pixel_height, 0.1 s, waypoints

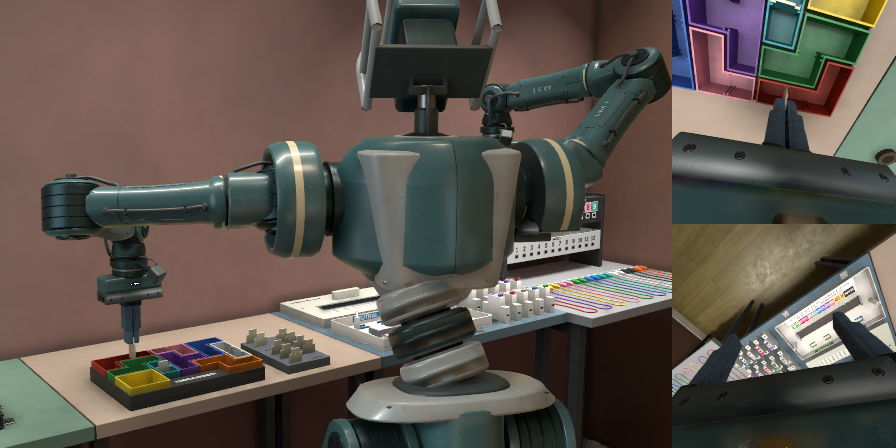R 335 200 1690, 0 100 0, -97 0 -24, 110. L -387 440 1486, 0 100 0, -80 0 -59, 1. Base. Camera 516, 0 15 99, 100 0 0

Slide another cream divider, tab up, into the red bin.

L131341065500500500499 B500500500
